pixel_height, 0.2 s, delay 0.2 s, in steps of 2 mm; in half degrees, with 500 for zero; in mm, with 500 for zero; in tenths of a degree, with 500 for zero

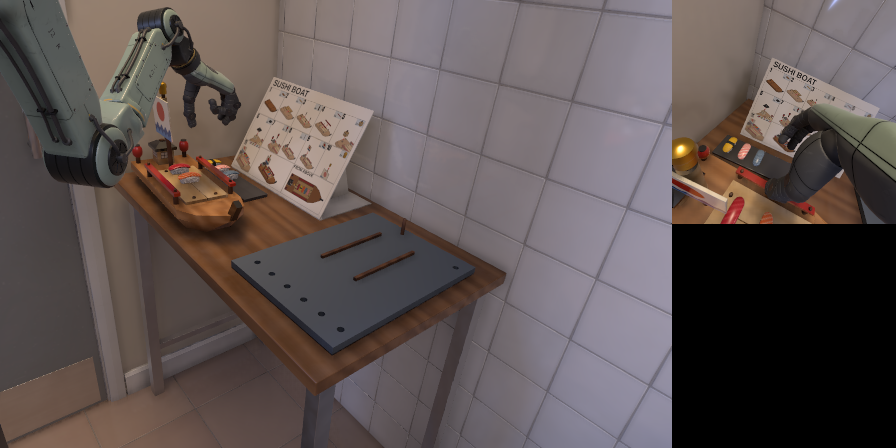R -287 327 1135, -12 97 21, 77 -4 64, 63, tips 20 15 149, 31 97 150, 8 98 150, -13 48 80. Base. Camera 1372, 5 46 89, 100 -10 0

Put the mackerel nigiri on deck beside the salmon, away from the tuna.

R227123507501498499499t500501500i500500500m500499500r500500499 B500500500
